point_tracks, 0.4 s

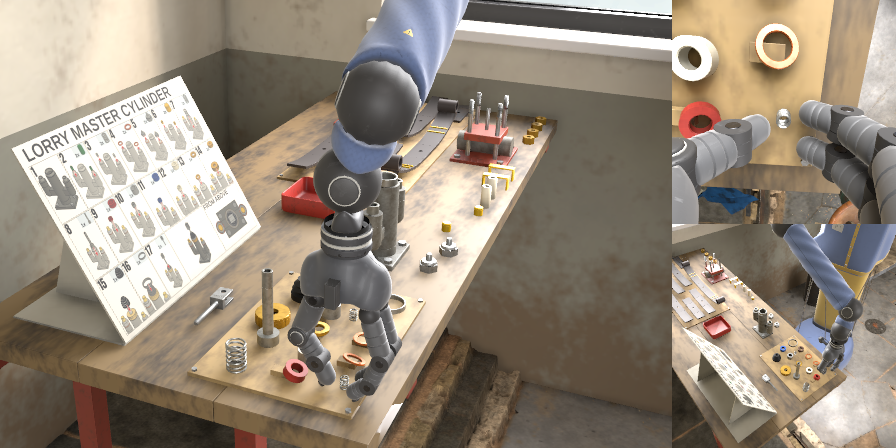R 9 188 1046, -2 91 42, 93 17 -33, 21, tips 0 -22 177, 15 21 178, -15 21 178. Base. Camera 629, 2 -91 -41
0: (344.2, 289.9, 0.995)
1: (327.1, 369.7, 1.053)
2: (357.6, 377.4, 1.040)
3: (0.000, -0.022, 0.177)
4: (0.015, 0.021, 0.178)
5: (-0.015, 0.021, 0.178)
base: (0.000, 0.000, 0.000)

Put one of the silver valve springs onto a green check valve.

0: (344.1, 292.5, 0.996)
1: (328.9, 372.6, 1.053)
2: (355.4, 379.3, 1.041)
3: (0.000, -0.018, 0.177)
4: (0.015, 0.017, 0.178)
5: (-0.015, 0.018, 0.178)
